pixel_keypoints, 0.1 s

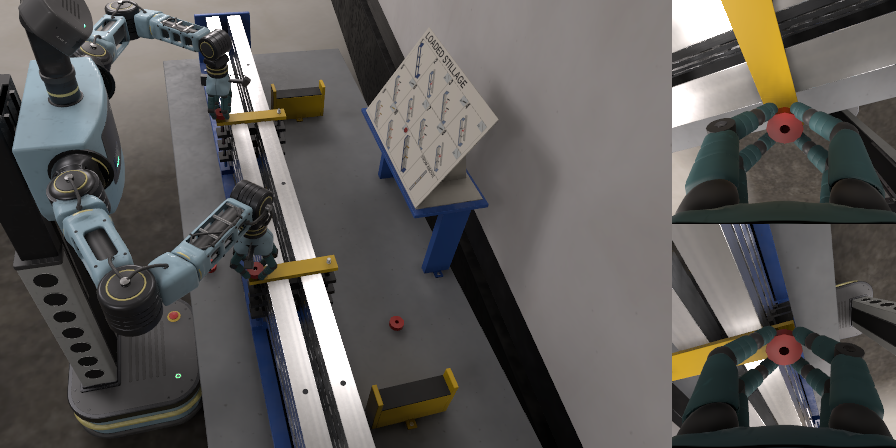R -185 101 1246, -8 67 74, -100 -6 -5, 16, tips 19 -15 130, 19 17 130, -19 15 131, -19 -14 130. L -343 -335 1626, -8 67 74, -3 74 -67, 12, tips 19 14 130, 19 -14 130, -19 -16 131, -19 18 131. Base. Camera 1265, 8 -67 -74

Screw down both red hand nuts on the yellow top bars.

R417513500422568496415561503t499511496i500483493m500482492r500516493 L382280500382334503387329497t500490496i500517493m500519492r500480492 B500500500
